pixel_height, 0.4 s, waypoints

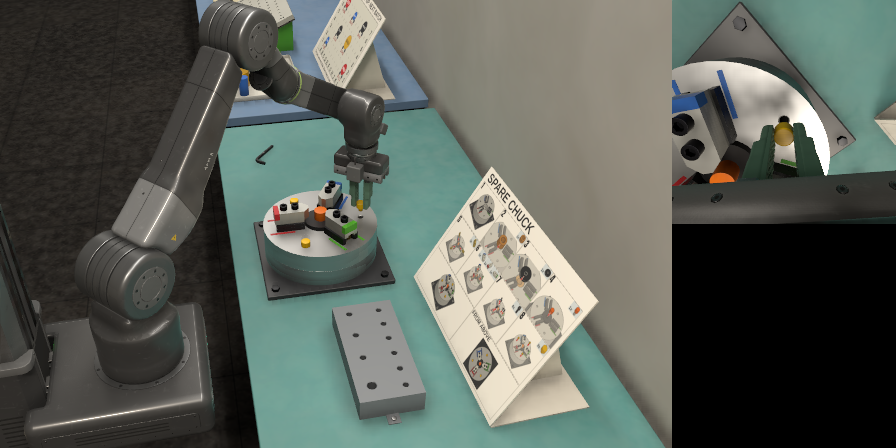R 52 919 1359, 0 100 0, 91 0 -42, 17. Base. Camera 1051, 0 59 81, 100 0 0

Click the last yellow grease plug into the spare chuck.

R359209109500500500483 B500500500
